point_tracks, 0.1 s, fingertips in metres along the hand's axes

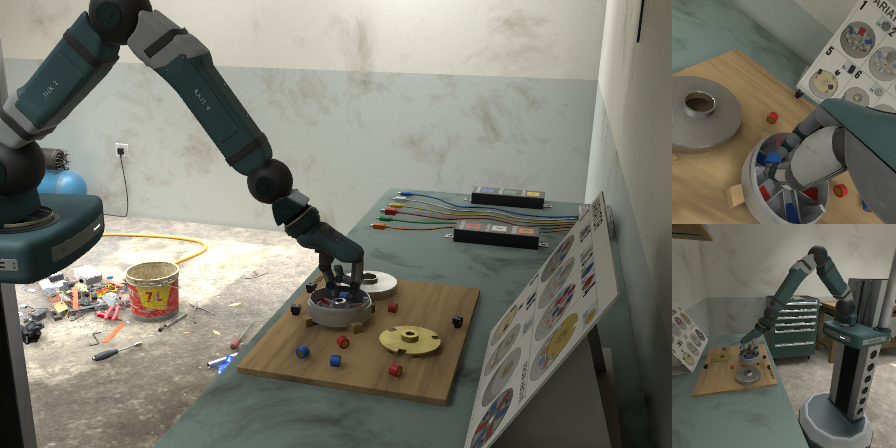R 13 120 1298, 5 91 42, 95 9 -31, 2, tips 16 34 125, 16 59 125, 6 44 67. Base. Camera 1382, 0 -95 -31
0: (339.1, 229.8, 1.247)
1: (336.4, 290.9, 1.301)
2: (348.6, 292.4, 1.294)
3 thumb: (0.016, 0.034, 0.125)
4 index: (0.016, 0.059, 0.125)
5 middle: (0.006, 0.044, 0.067)
base: (0.000, 0.000, 0.000)

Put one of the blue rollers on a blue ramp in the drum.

0: (339.0, 233.4, 1.249)
1: (337.0, 294.2, 1.303)
2: (347.8, 295.6, 1.297)
3 thumb: (0.016, 0.036, 0.124)
4 index: (0.016, 0.057, 0.125)
5 middle: (0.006, 0.044, 0.066)
